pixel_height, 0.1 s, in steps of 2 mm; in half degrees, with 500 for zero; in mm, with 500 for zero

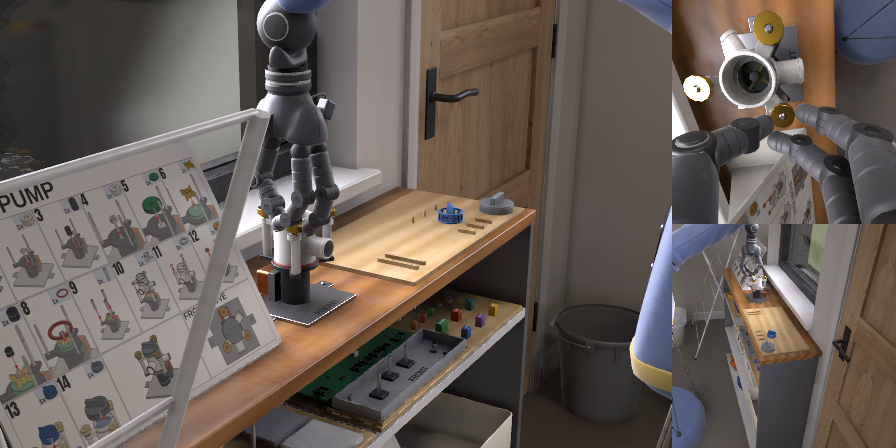R -61 421 1284, 0 100 0, 72 0 -69, 6, tips 0 -22 175, 15 20 178, -15 -6 170. Camera 1427, 0 32 95, 100 0 0

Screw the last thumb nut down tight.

R290220503500500500509t500495500i500505500m500513503
